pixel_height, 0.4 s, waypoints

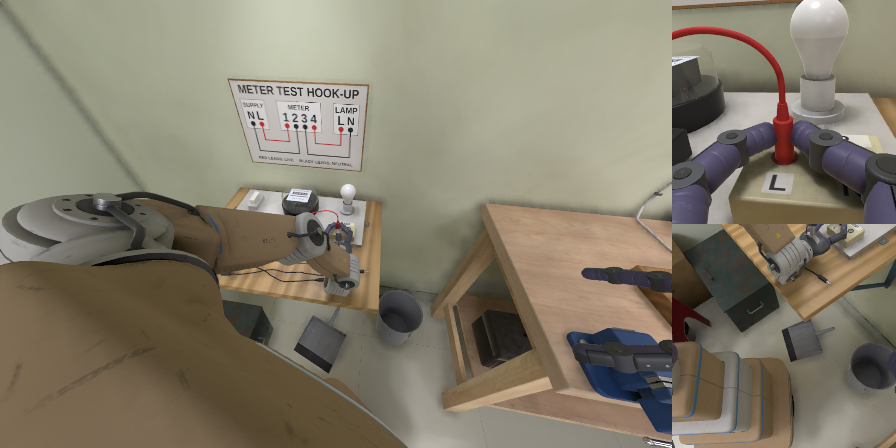R 294 247 110, -58 68 44, 71 16 69, 126, tips 0 -74 146, 0 74 147. L 5 585 566, 1 2 100, 100 1 -1, 6, tips 0 11 145, 0 -11 145. Base. Camera 647, 0 71 70, 100 0 0

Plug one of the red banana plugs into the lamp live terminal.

R596307399 L337225061500500500509t500505501i500495501 B500500500
